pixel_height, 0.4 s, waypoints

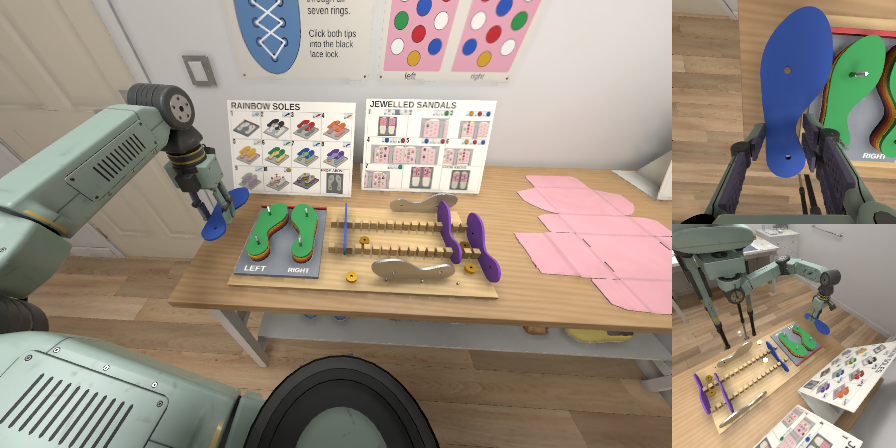R -294 374 411, 0 100 0, 100 0 0, 46. Base. Head 3 45. Camera 496, 0 71 71, 100 0 0

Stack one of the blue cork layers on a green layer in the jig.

R252215116500506500491 B500500500
